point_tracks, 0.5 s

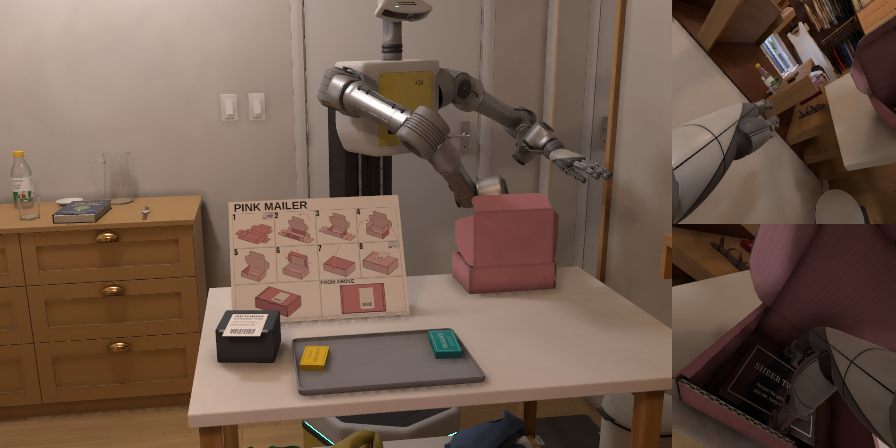R 468 130 1887, 2 97 25, 13 24 -96, 99, tips 9 -9 133, 25 107 137, 7 106 136, -11 106 131. L 710 -93 2067, 19 98 -9, -42 17 89, 40, tips 30 -104 101, 29 -155 104, 4 -165 111, -19 -156 105. Base. Camera 633, -2 -97 -25
0: (510.3, 228.0, 1.858)
1: (500.4, 264.4, 1.944)
2: (516.5, 278.0, 1.830)
3: (0.009, -0.009, 0.133)
4: (0.025, 0.107, 0.137)
5: (0.007, 0.106, 0.136)
6: (-0.011, 0.106, 0.131)
10: (565.8, 152.3, 2.079)
11: (567.6, 193.6, 2.094)
12: (582.1, 189.4, 2.041)
13: (0.030, -0.104, 0.101)
14: (0.029, -0.155, 0.104)
15: (0.004, -0.165, 0.111)
16: (-0.019, -0.156, 0.105)
base: (0.000, 0.000, 0.000)

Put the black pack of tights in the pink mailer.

0: (509.4, 198.6, 1.853)
1: (499.3, 236.1, 1.942)
2: (515.9, 248.5, 1.823)
3: (0.009, -0.012, 0.132)
4: (0.025, 0.113, 0.135)
5: (0.006, 0.116, 0.134)
6: (-0.012, 0.114, 0.130)
10: (565.7, 152.3, 2.079)
11: (567.5, 193.5, 2.094)
12: (582.0, 189.4, 2.041)
13: (0.031, -0.104, 0.101)
15: (0.005, -0.164, 0.111)
